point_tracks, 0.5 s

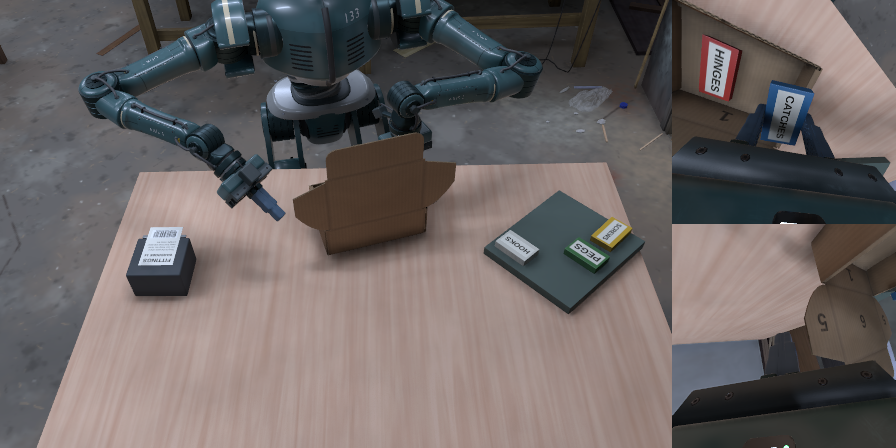R -120 -21 1332, 71 70 5, 58 -62 53, 0. L 158 -114 1479, 7 69 72, 91 -34 24, 49. Base. Camera 1896, -6 -69 -72
0: (235.3, 171.7, 1.326)
1: (273.8, 215.7, 1.326)
2: (279.8, 209.8, 1.337)
10: (404.2, 132.4, 1.393)
11: (416.9, 168.7, 1.488)
12: (390.4, 178.4, 1.471)
base: (0.000, 0.000, 0.000)

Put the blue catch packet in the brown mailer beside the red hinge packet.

0: (235.2, 171.7, 1.326)
1: (273.7, 215.7, 1.326)
2: (279.8, 209.8, 1.337)
10: (382.7, 165.4, 1.432)
11: (396.1, 200.7, 1.523)
12: (369.7, 206.8, 1.514)
